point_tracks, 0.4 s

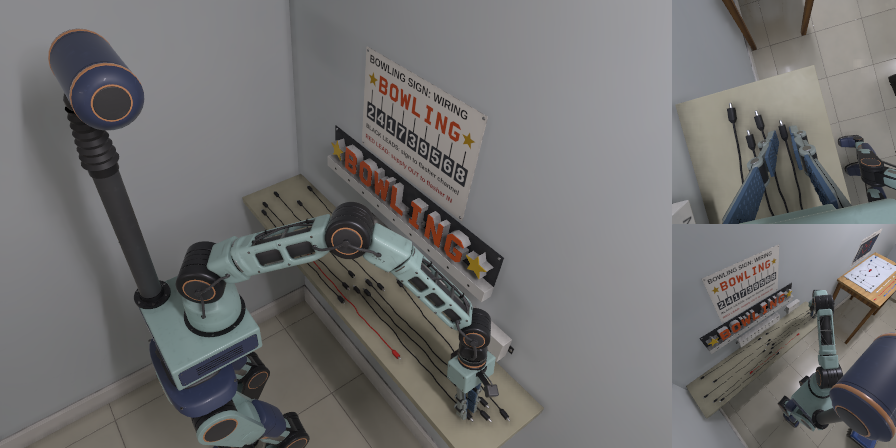R 324 454 1234, 9 82 57, -83 38 -42, 22. Base. Camera 1205, 1 -73 -68
0: (469.1, 375.4, 1.166)
1: (471.9, 402.0, 1.243)
2: (459.8, 411.1, 1.225)
base: (0.000, 0.000, 0.000)

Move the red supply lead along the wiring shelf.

0: (450.4, 346.7, 1.170)
1: (454.5, 375.1, 1.247)
2: (441.9, 383.6, 1.230)
